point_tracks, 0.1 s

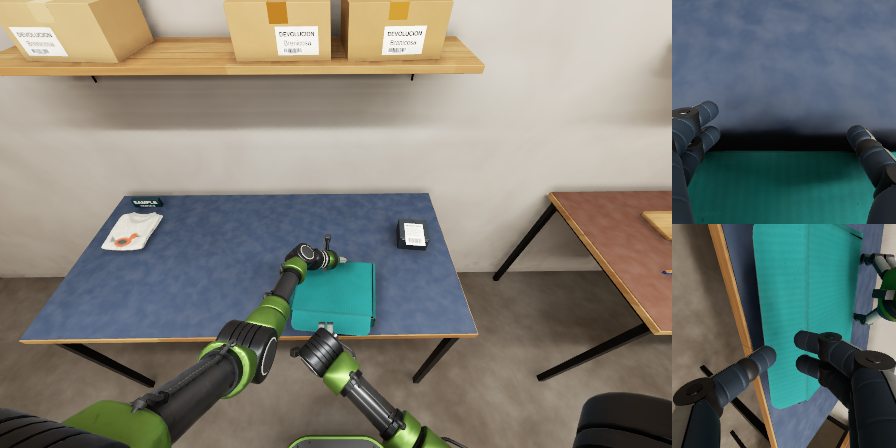R -29 326 822, 2 -7 100, 2 -100 -7, 15, tips 0 -15 144, 12 17 145, -12 17 145. L -25 124 1070, 6 4 100, 99 15 -7, 110, tips 0 64 146, 12 -63 146, -12 -63 146. Base. Head 0 48. Camera 953, 0 -67 -74
0: (322.6, 356.0, 0.703)
1: (325.2, 339.4, 0.824)
2: (325.4, 327.9, 0.821)
3: (0.000, -0.015, 0.144)
4: (0.012, 0.017, 0.145)
5: (-0.012, 0.017, 0.145)
10: (325.4, 258.1, 0.951)
11: (345.2, 258.0, 1.066)
12: (311.9, 252.7, 1.075)
13: (0.000, 0.064, 0.146)
14: (0.012, -0.063, 0.146)
15: (-0.012, -0.063, 0.146)
base: (0.000, 0.000, 0.000)
head: (0.001, 0.837)

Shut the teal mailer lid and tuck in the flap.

0: (322.4, 361.8, 0.708)
1: (325.3, 342.2, 0.829)
2: (325.5, 335.3, 0.827)
3: (0.000, -0.005, 0.141)
4: (0.012, 0.009, 0.143)
5: (-0.012, 0.009, 0.143)
10: (325.4, 258.4, 0.951)
11: (345.0, 258.3, 1.067)
12: (311.9, 252.9, 1.075)
13: (0.000, 0.063, 0.146)
14: (0.012, -0.063, 0.147)
15: (-0.012, -0.062, 0.147)
